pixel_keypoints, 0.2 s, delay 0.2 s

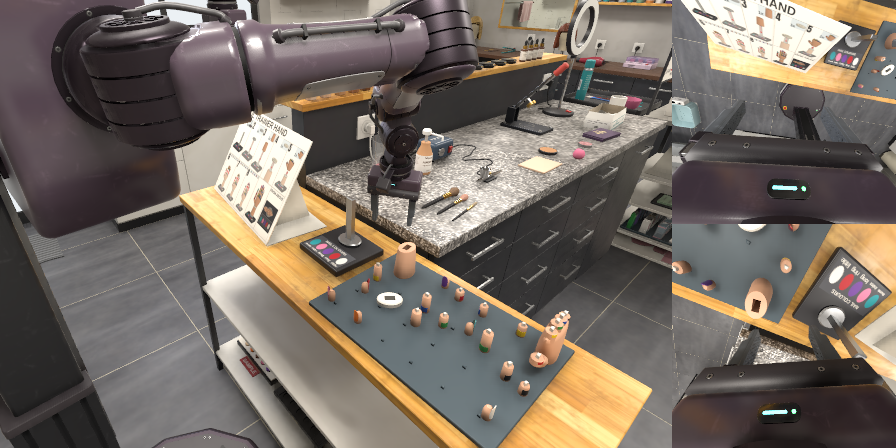R 130 -16 928, 3 77 64, -95 -17 25, 70. L -246 -361 928, -1 86 50, 71 36 -60, 110. Base. Camera 1437, 1 -86 -51

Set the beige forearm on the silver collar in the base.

R576445503587526471554505500 L387179500 B500500500
